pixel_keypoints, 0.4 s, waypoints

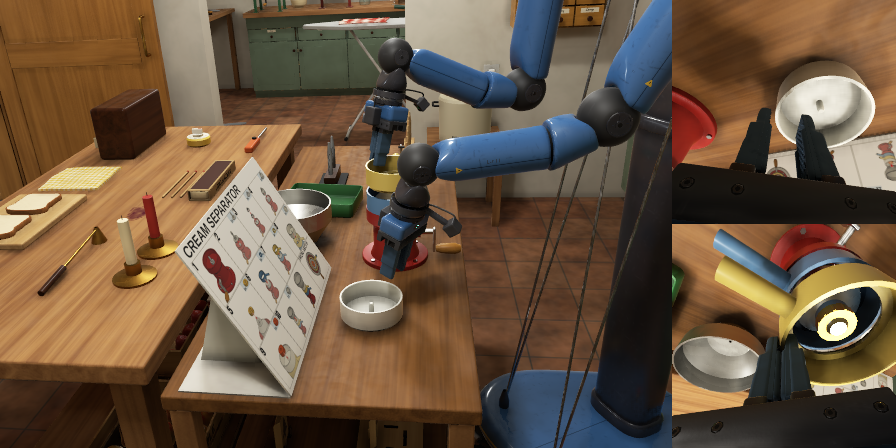R 92 -142 1353, -15 95 29, 56 32 -76, 5. L 110 81 1171, -15 82 55, -61 36 -70, 28. Base. Camera 664, -6 -90 -42

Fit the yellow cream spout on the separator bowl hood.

R550336506538414504543417508 L569485499 B500501500
